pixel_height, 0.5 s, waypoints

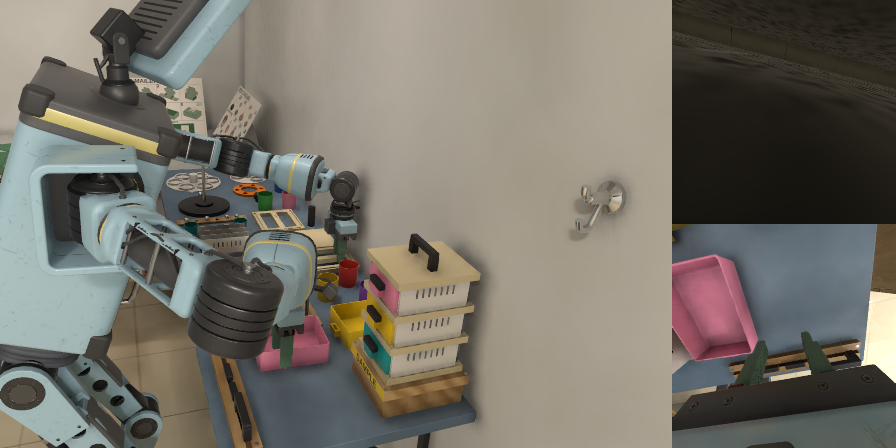R -61 646 865, -1 100 0, 35 0 -94, 48. L 55 710 1401, -1 100 0, 35 0 -94, 17. Base. Camera 738, 3 40 92, 100 -6 0

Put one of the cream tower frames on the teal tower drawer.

R280351092 L334233111500500500483 B500500500
